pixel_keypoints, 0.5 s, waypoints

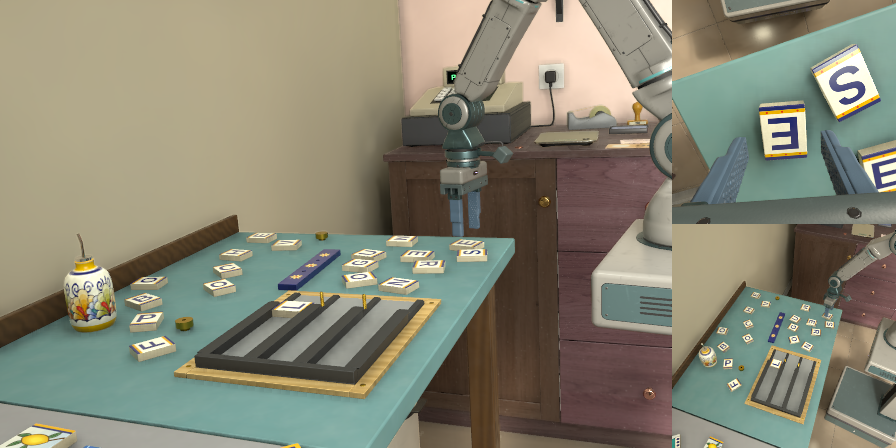R 255 4 1459, 8 97 22, -59 22 -78, 60. Base. Camera 398, -8 -97 -22

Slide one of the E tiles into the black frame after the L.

R627437504638518505619533505
